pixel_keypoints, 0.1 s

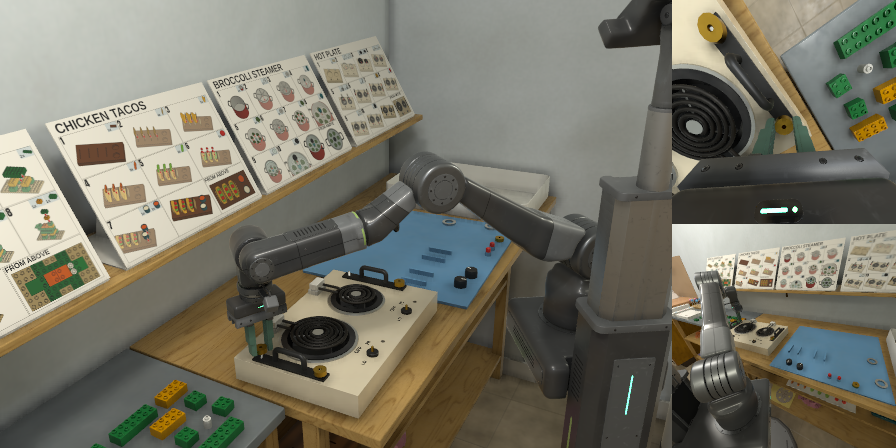R -155 253 1305, 4 92 39, -84 24 -48, 25. Base. Camera 830, -3 -92 -39

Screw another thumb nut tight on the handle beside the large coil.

R419607500429680496420685505
